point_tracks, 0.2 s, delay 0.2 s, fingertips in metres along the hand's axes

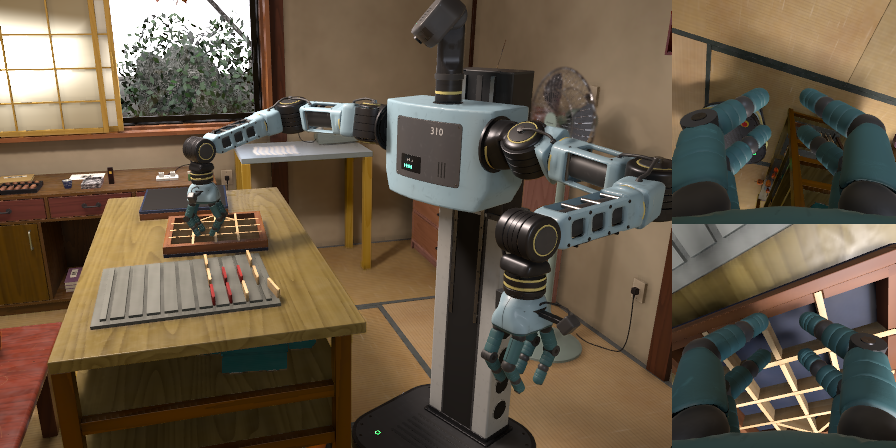R -354 15 1636, 3 95 31, -99 -2 15, 24, tips 18 -20 131, 19 20 132, -19 21 131, -19 -20 131. L 277 227 900, 3 96 27, -86 17 -49, 24, tips 19 20 131, 19 -20 131, -19 -20 130, -19 21 131. Base. Camera 587, 0 -95 -31
0: (202.0, 186.0, 1.598)
1: (213.9, 228.5, 1.633)
2: (198.4, 228.2, 1.639)
3 thumb: (0.018, -0.020, 0.131)
4 index: (0.019, 0.020, 0.132)
5 middle: (-0.019, 0.021, 0.131)
6 ring: (-0.019, -0.020, 0.131)
10: (522.6, 299.8, 0.867)
11: (508.0, 377.7, 0.889)
12: (528.8, 369.2, 0.910)
13 thumb: (0.019, 0.020, 0.131)
14 index: (0.019, -0.020, 0.131)
15 middle: (-0.019, -0.020, 0.130)
16 ring: (-0.019, 0.021, 0.131)
base: (0.000, 0.000, 0.000)

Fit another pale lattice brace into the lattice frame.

0: (201.4, 197.3, 1.503)
1: (213.9, 241.7, 1.542)
2: (196.4, 242.5, 1.538)
4 index: (0.019, 0.020, 0.131)
10: (522.7, 300.0, 0.867)
11: (507.9, 378.0, 0.889)
12: (528.8, 369.4, 0.910)
13 thumb: (0.019, 0.021, 0.131)
14 index: (0.019, -0.021, 0.131)
base: (0.000, 0.000, 0.001)
